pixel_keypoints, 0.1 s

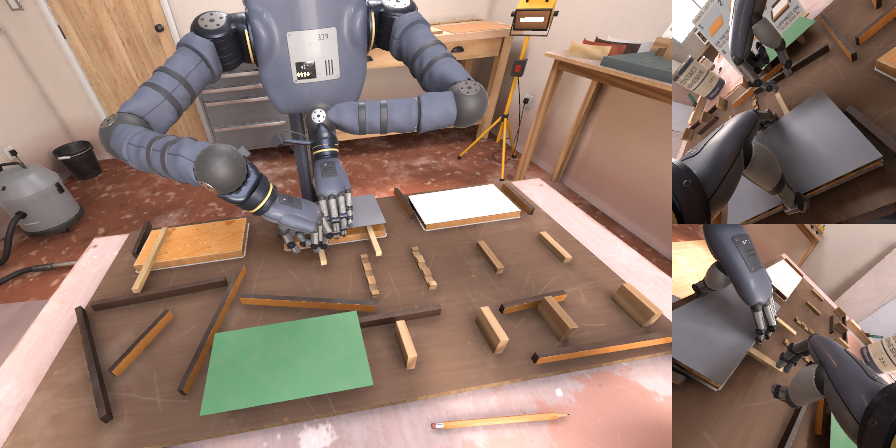R -59 43 599, 6 77 63, 98 -16 11, 23, tips 15 28 125, 24 66 126, 6 66 125, -10 40 66, -21 39 59. L -20 -15 724, 6 78 62, -16 -60 78, 96, tips 15 20 118, 21 -114 119, 4 -114 121, -12 -113 118, -28 -107 101. Base. Camera 482, -6 -78 -63

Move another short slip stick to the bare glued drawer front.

R476461518473538516492533515t500500500i500500500m500500500r500500500l500500500 L486423500t499498501i500503501m500500500r500500500l500500500 B500500500
